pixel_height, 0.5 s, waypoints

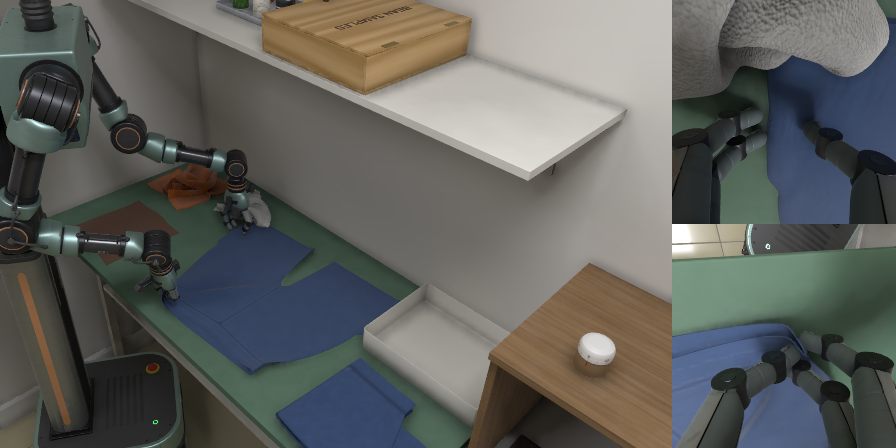R -409 1208 1333, -3 95 31, -70 -24 67, 0, tips 0 5 142, 12 21 145, -12 -4 144. L -266 1226 1686, -2 100 -2, 80 0 -59, 35, tips 0 27 146, 12 -27 147, -12 -23 146. Base. Camera 1243, 2 58 81, 100 -4 0

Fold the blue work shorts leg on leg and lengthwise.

R169295036500500500500t500507496i500495499m500494497 L237227016500500500474t500491500i500510500m500509500 B500500500
